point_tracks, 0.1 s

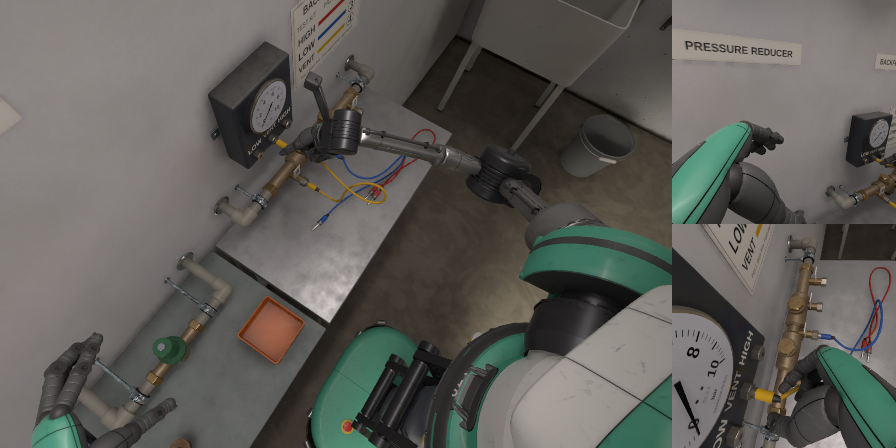R -100 -165 831, -80 24 56, 43 -42 80, 13, tips 15 27 125, 15 67 125, 7 43 74, -10 40 66, -21 39 60. L -247 183 451, 18 -40 90, 68 71 18, 96, tips 15 12 123, 21 -106 124, 4 -106 125, -13 -107 122, -28 -104 102. Base. Camera 990, 7 -40 -91
0: (332.5, 127.1, 0.764)
1: (285.4, 150.0, 0.818)
2: (293.3, 146.1, 0.844)
3: (0.015, 0.027, 0.125)
4: (0.015, 0.067, 0.125)
5: (0.007, 0.043, 0.074)
6: (-0.010, 0.040, 0.066)
7: (-0.021, 0.039, 0.060)
10: (39.9, 476.3, 0.343)
11: (165.4, 406.0, 0.461)
12: (89.8, 344.0, 0.440)
13: (0.015, 0.012, 0.123)
14: (0.021, -0.106, 0.124)
15: (0.004, -0.106, 0.125)
16: (-0.013, -0.107, 0.122)
17: (-0.028, -0.104, 0.102)
base: (0.000, 0.000, 0.000)

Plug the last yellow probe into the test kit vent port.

0: (336.2, 125.2, 0.758)
1: (288.5, 148.4, 0.812)
2: (296.4, 144.5, 0.838)
6: (-0.010, 0.040, 0.065)
10: (40.1, 476.5, 0.343)
11: (165.5, 406.1, 0.461)
12: (90.0, 344.1, 0.440)
